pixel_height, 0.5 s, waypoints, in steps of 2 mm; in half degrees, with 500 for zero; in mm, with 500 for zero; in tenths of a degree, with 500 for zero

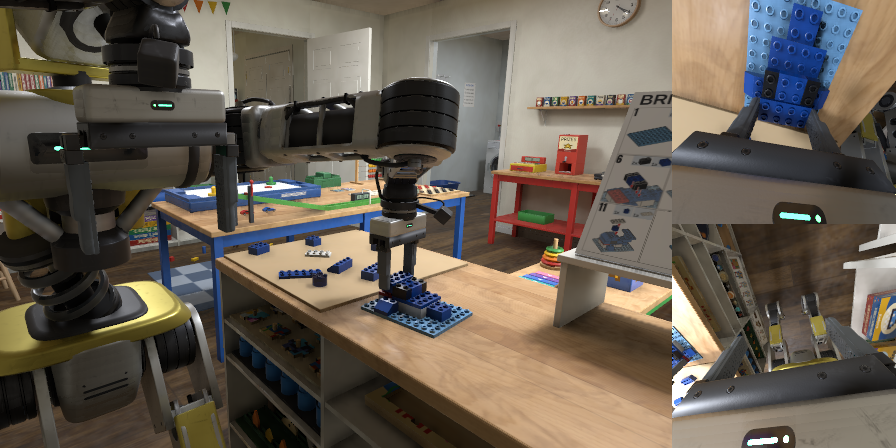R -155 96 386, 0 100 0, -78 0 -63, 110. L 117 290 786, 0 100 0, -72 0 -70, 63. Base. Camera 1144, 0 23 97, 100 -1 0

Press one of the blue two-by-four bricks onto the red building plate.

R163227524 L395286419500500500490 B500500500
